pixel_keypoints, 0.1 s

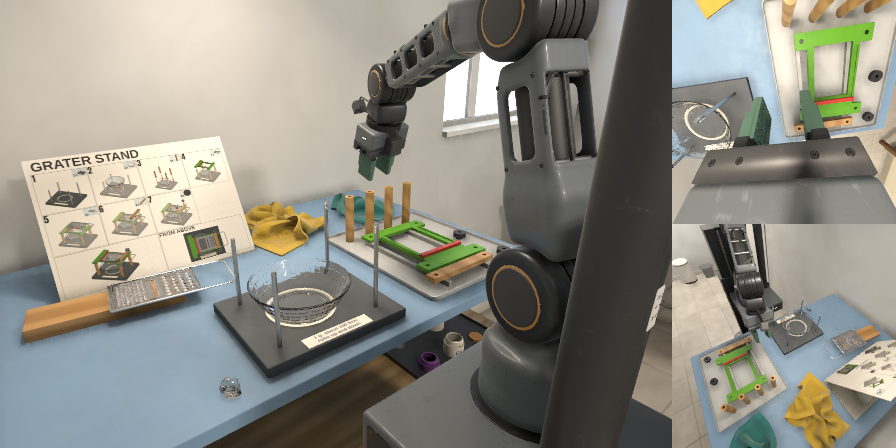R 82 -117 926, -11 76 65, 79 -32 51, 38. Base. Camera 1305, -2 -93 -36

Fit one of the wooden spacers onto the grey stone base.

R546344523524423522544414522 B500500500
